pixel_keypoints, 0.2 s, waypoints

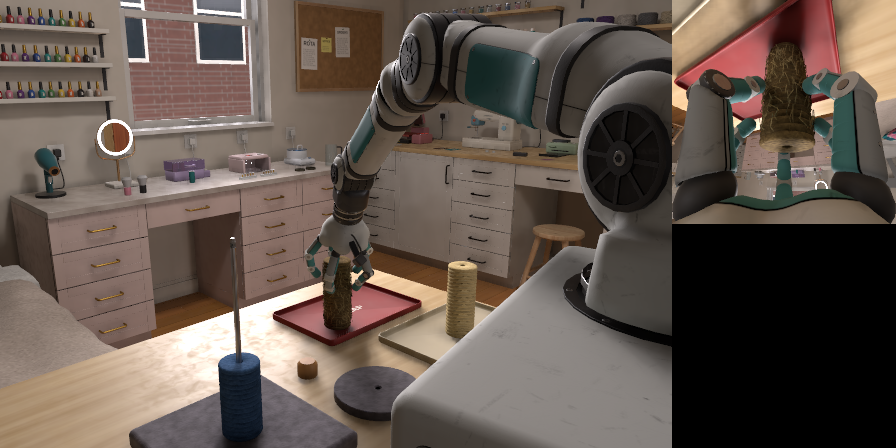R 7 107 1195, -11 81 58, -78 -43 46, 76, tips 0 -46 147, 44 -14 147, 27 37 147, -27 37 146, -44 -14 146. Camera 519, -1 -97 -25

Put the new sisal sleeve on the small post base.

R509488494t500500500i500500500m500500500r500500500l500500500
